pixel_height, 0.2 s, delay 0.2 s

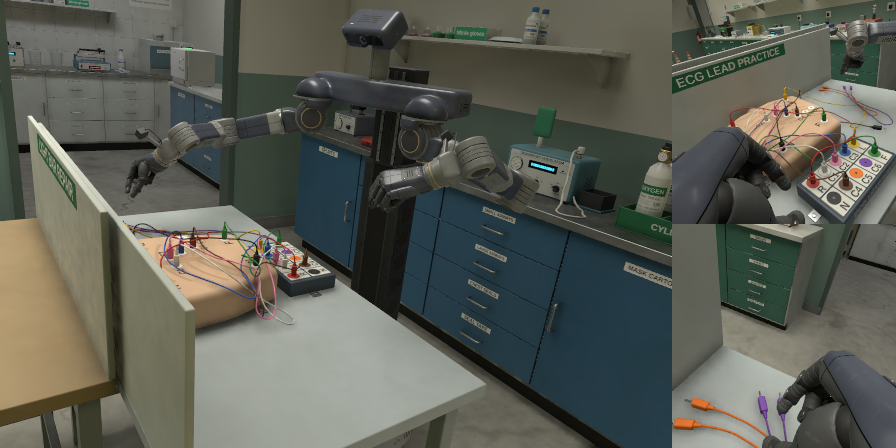R -553 460 1456, -35 90 -27, -66 -3 75, 12, tips 15 27 124, 15 66 125, 7 43 74, -10 41 65, -21 40 59. L 136 331 1119, -26 85 46, 96 21 17, 11, tips 15 -28 125, 15 -65 126, 7 -43 74, -10 -41 66, -21 -39 60. Base. Camera 590, 3 33 94, 100 -10 0

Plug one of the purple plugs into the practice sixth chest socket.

R123201090485561525500t500500501i500500500r500500500l500500499 L380204259500500500501t500499500i500500500m500500500r500500500l499500500 B500500500
